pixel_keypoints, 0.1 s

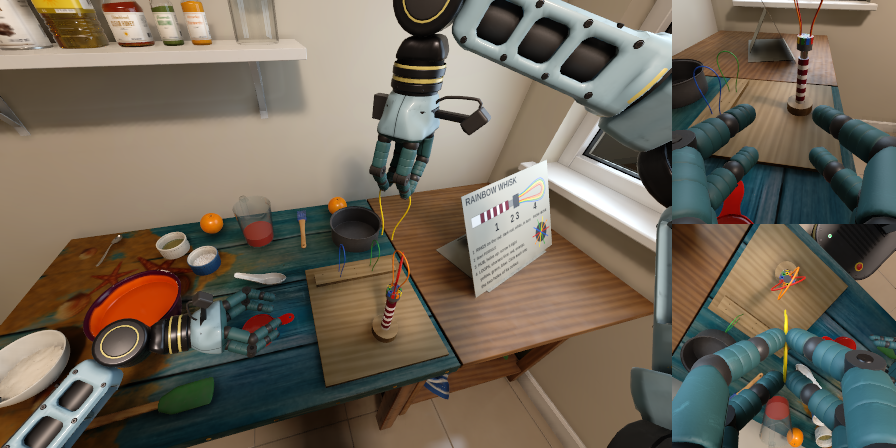R 97 -62 394, 0 76 65, -60 52 -61, 0, tips 19 -6 131, 19 9 131, -19 8 131, -19 -7 131. L -128 179 488, 90 -3 44, 37 60 -71, 40, tips 18 28 131, 19 -28 131, -19 -28 131, -19 28 131. Base. Camera 1388, 0 -76 -65

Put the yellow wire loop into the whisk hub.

R594323453577445462572453461t500503499i500495498m500497499r500504499 L364655499438658495431614503t500500500i500500500m500500500r500500500 B500500500
